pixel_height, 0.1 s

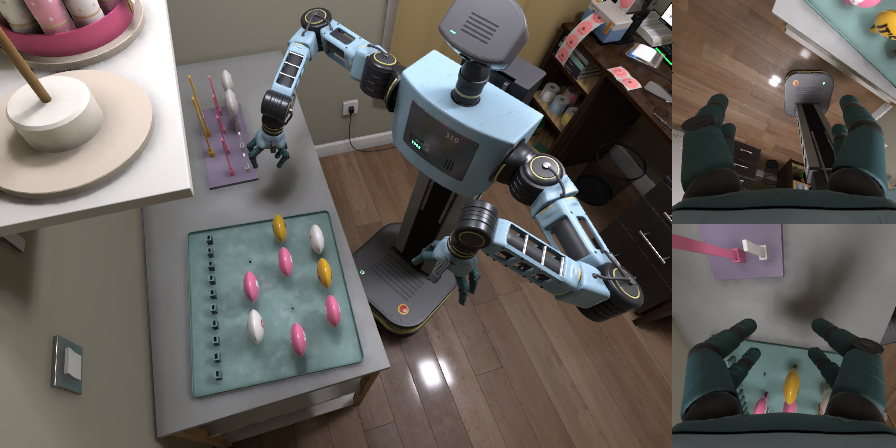R -181 986 820, -22 98 -3, 95 22 24, 56, tips 19 -36 131, 19 37 131, -19 36 131, -19 -36 131. L 271 837 376, 0 100 0, -70 0 71, 112, tips 19 66 131, 19 -66 131, -19 -66 131, -19 66 131. Base. Camera 1157, 3 86 52, 100 -3 0

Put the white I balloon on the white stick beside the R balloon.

R276175165499500499501t500500500i500500500m500500500r500500500 L443274320 B500500500
